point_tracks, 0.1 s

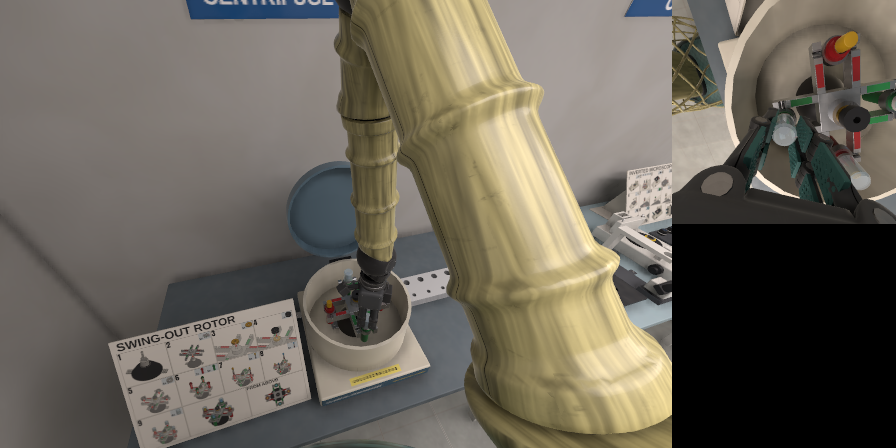R 86 252 736, -1 79 62, 21 -60 77, 26. Base. Camera 854, 0 -79 -62
0: (370.7, 287.5, 0.662)
1: (365.7, 323.2, 0.718)
2: (367.7, 308.7, 0.753)
base: (0.000, 0.000, 0.000)

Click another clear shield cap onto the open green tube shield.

0: (370.6, 288.0, 0.665)
1: (365.8, 321.8, 0.725)
2: (367.4, 310.6, 0.752)
